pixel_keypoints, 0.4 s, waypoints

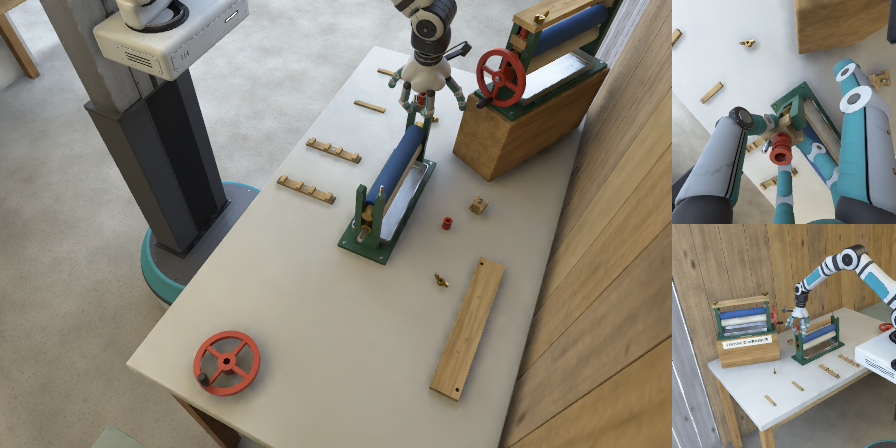R 204 -285 1100, 8 43 90, -44 82 -35, 28, tips 0 -23 146, 89 -29 145, 13 18 145, -12 18 146, -89 -29 145. Base. Camera 928, 0 -59 -80

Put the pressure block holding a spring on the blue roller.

R591265523586320514582334515t500525484i500500500m498481491r504477488l500500500 B500501500
